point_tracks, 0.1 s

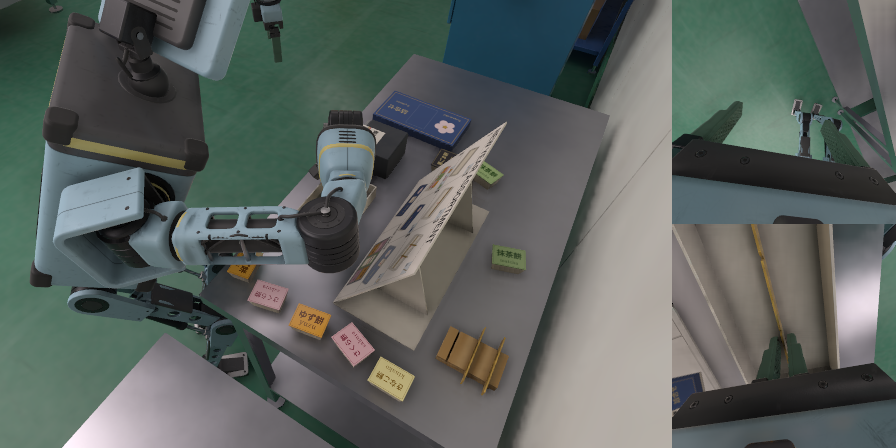R 13 -70 1054, -3 65 76, -85 -42 32, 11. L -168 -488 1157, 0 60 80, 24 78 -58, 110. Base. Camera 1677, 0 -60 -80
0: (342.3, 157.9, 0.963)
1: (345.5, 197.3, 1.049)
2: (334.9, 192.3, 1.059)
10: (267.8, -0.5, 1.061)
11: (277.3, 57.5, 1.119)
12: (269.8, 32.1, 1.195)
base: (0.000, 0.000, 0.000)

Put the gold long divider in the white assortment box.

0: (342.3, 158.1, 0.963)
1: (347.2, 198.2, 1.048)
2: (333.3, 191.7, 1.061)
10: (267.8, -0.4, 1.061)
11: (277.2, 57.6, 1.119)
12: (269.8, 32.2, 1.195)
